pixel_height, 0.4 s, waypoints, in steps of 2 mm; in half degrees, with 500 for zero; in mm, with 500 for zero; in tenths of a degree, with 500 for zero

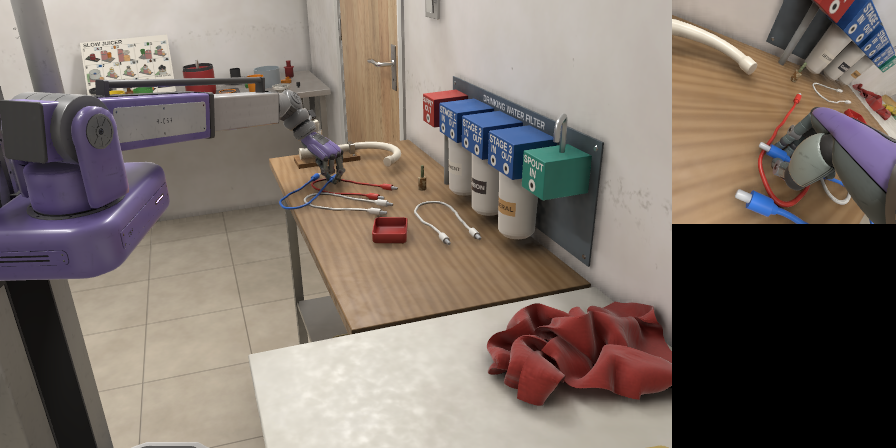R -49 599 1630, 3 100 5, 85 0 -52, 9, tips 16 37 121, 23 62 123, 6 61 123, -8 29 70, -16 30 60. Base. Camera 1415, -3 41 91, 100 6 0

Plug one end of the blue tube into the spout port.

R335163431500500500491t502519492i498490497m499490495r500499495l500501497 B500500500
